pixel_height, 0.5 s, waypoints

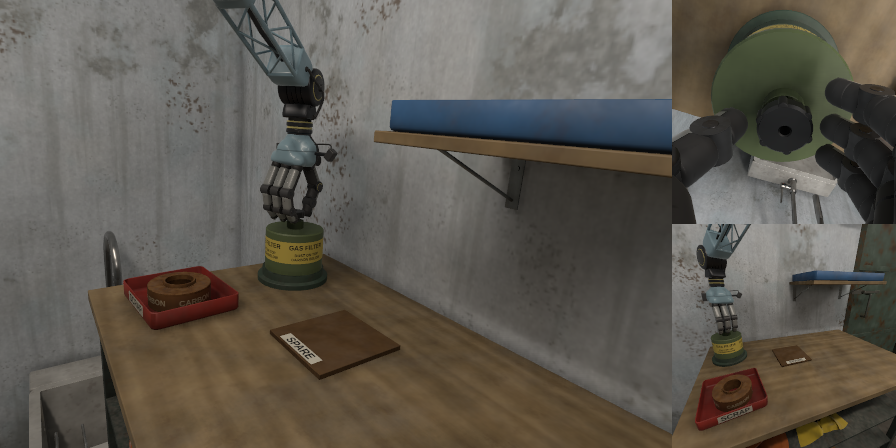R -82 209 966, -1 100 -1, -60 -1 -80, 58, tips 0 -41 176, 30 39 178, 0 40 178, -30 40 178. Camera 379, 2 24 97, 100 -6 0

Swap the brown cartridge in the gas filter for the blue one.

R295209169500500500479t500508500i500493500m500492500r500493500
